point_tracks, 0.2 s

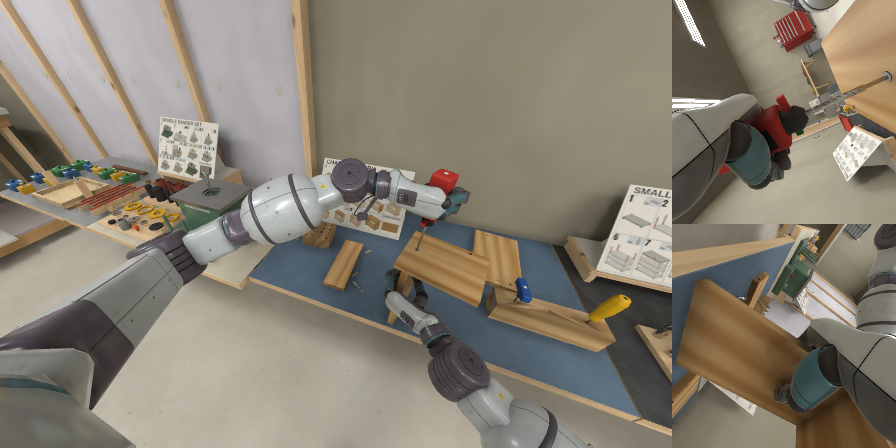R 208 148 645, 36 -59 72, -93 -23 28, 12, tips 21 39 153, 33 71 155, 6 72 155. L 284 -66 513, 91 -20 36, -41 -48 78, 0, tips 13 -55 141, 27 -39 131, 8 -43 97. Base. Head 22 38. Camera 1447, 0 -79 -62
0: (401.3, 310.7, 0.558)
1: (413.1, 276.0, 0.640)
2: (401.7, 272.8, 0.649)
3: (0.021, 0.039, 0.153)
4: (0.033, 0.071, 0.155)
5: (0.006, 0.072, 0.155)
10: (417.9, 202.7, 0.470)
11: (455.1, 192.5, 0.521)
12: (462.5, 195.8, 0.506)
13: (0.013, -0.055, 0.141)
14: (0.027, -0.039, 0.131)
15: (0.008, -0.043, 0.097)
base: (0.000, 0.000, 0.000)
head: (0.378, 0.666)

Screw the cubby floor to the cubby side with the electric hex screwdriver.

0: (401.9, 311.1, 0.559)
1: (410.6, 275.5, 0.644)
2: (403.5, 273.6, 0.649)
3: (0.030, 0.079, 0.136)
4: (0.029, 0.047, 0.144)
5: (0.007, 0.060, 0.149)
10: (420.7, 191.9, 0.455)
11: (459.4, 182.7, 0.505)
12: (467.0, 185.8, 0.489)
13: (0.018, -0.076, 0.132)
14: (0.027, -0.035, 0.128)
15: (0.009, -0.039, 0.093)
